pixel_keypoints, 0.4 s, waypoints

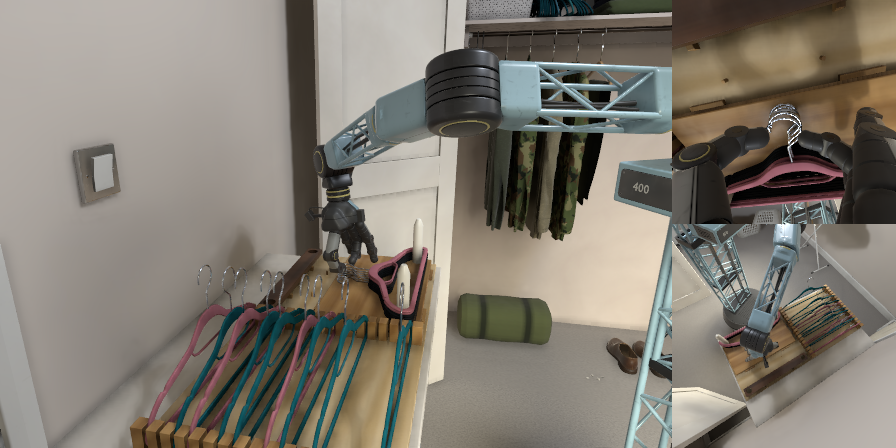R 29 110 1235, 12 97 22, 50 -26 83, 35, tips 0 -30 158, 30 103 174, 0 28 160, -30 94 176. Base. Camera 541, -1 -96 -30

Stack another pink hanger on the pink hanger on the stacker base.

R505495500504569497516556502t500498500i500498502m500502500r500500500
